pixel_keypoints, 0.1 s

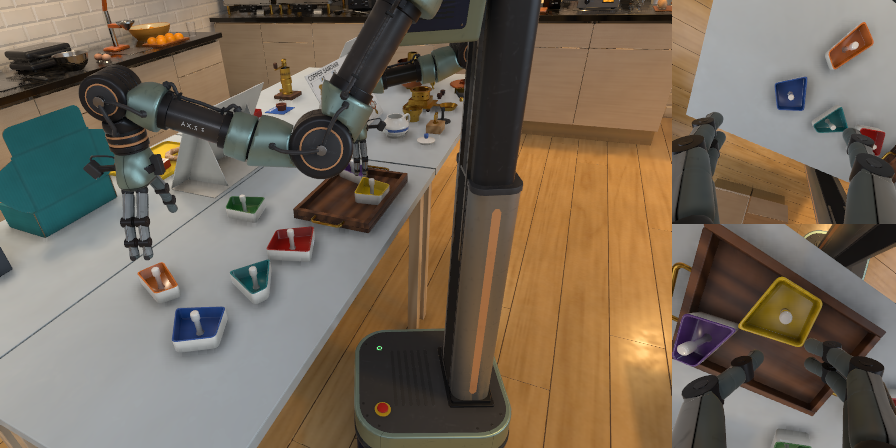R 68 -171 1337, 8 85 52, 10 51 -86, 44, tips 0 -31 145, 12 30 147, -12 30 146. L -314 5 793, 7 85 53, 4 -53 85, 126, tips 0 75 145, 12 -74 147, -12 -74 147. Base. Camera 686, -7 -85 -53

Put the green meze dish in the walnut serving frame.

R498357498500408502502423496t500500500i500501500m500500500 L301409500 B500500500
